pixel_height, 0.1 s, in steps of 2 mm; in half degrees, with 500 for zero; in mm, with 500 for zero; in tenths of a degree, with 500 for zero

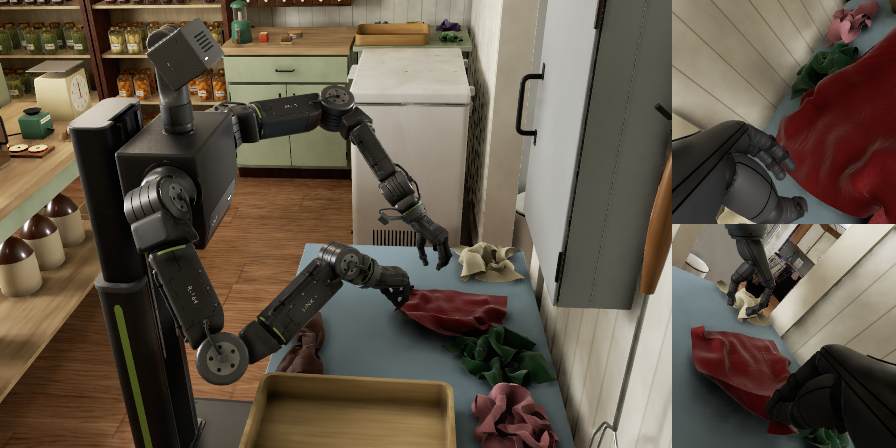R 108 813 1164, 23 97 10, 88 -25 41, 0, tips 11 36 105, 19 38 104, 3 44 106, -9 36 47, -18 35 43. L 211 837 1352, 7 100 -6, -80 9 59, 25, tips 13 -20 105, 20 -58 105, 5 -58 105, -8 -34 56, -18 -33 50. Base. Camera 1675, -1 47 88, 100 3 0

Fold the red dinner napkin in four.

R396299431t503517493i499496498m501490495l500500500 L431263418500502501499t500500500i500500500m500500500r500500500l500500500
